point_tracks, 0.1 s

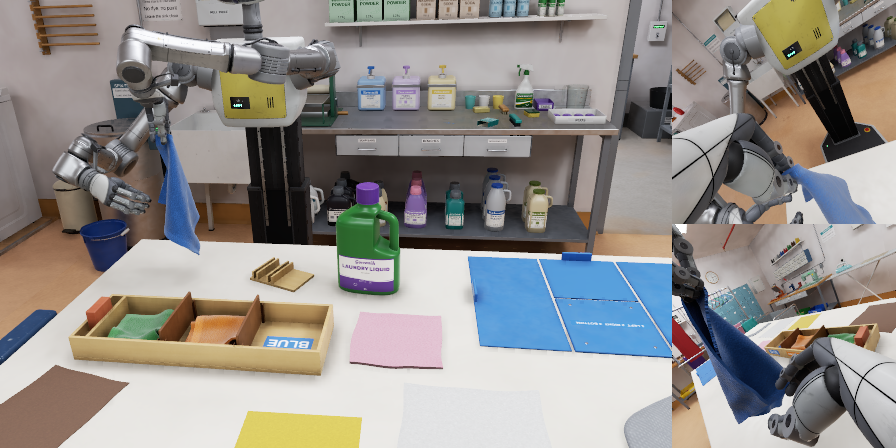R -538 -70 1559, 86 30 42, 31 37 -88, 32, tips 15 27 134, 25 75 135, 6 75 135, -11 75 131. L -456 -228 1465, 4 92 40, 12 39 -91, 0, tips 17 -41 135, 26 -54 136, 7 -54 136, -11 -51 132. Base. Camera 746, -4 -92 -40
0: (99.5, 184.2, 1.509)
1: (143.7, 195.1, 1.582)
2: (143.8, 201.1, 1.537)
3: (0.015, 0.027, 0.134)
4: (0.025, 0.075, 0.135)
5: (0.006, 0.075, 0.135)
6: (-0.011, 0.075, 0.131)
10: (155.0, 90.8, 1.417)
11: (162.0, 137.6, 1.456)
12: (163.3, 135.7, 1.474)
13: (0.017, -0.041, 0.135)
14: (0.026, -0.054, 0.136)
15: (0.007, -0.054, 0.136)
16: (-0.011, -0.051, 0.132)
base: (0.000, 0.000, 0.000)

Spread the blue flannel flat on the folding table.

0: (99.6, 184.1, 1.509)
1: (143.7, 195.1, 1.582)
2: (143.8, 201.1, 1.537)
6: (-0.011, 0.076, 0.131)
10: (154.9, 90.8, 1.417)
11: (162.0, 137.6, 1.456)
12: (163.3, 135.7, 1.474)
13: (0.020, -0.067, 0.125)
14: (0.022, -0.040, 0.130)
15: (0.006, -0.045, 0.132)
